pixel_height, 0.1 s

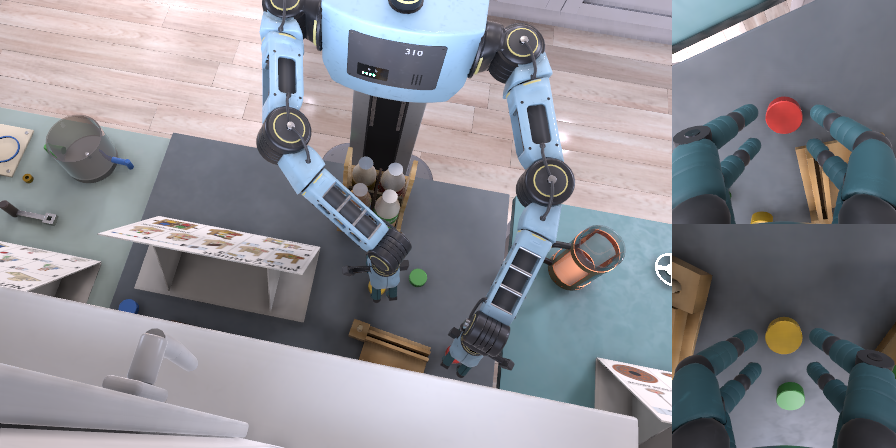R 117 1235 351, 0 100 0, -13 0 99, 45, tips 18 -31 131, 19 31 131, -19 31 131, -19 -31 131. L 294 1237 189, 0 100 0, -54 0 -84, 46, tips 19 31 131, 19 -31 131, -19 -31 131, -19 31 131. Base. Camera 1286, 1 93 37, 100 -1 0

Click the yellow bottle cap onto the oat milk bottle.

R378281047t500500500i500500500m500500500r500500500 L459351049500500500501t500500500i500499500m500500500r500500500 B500500500
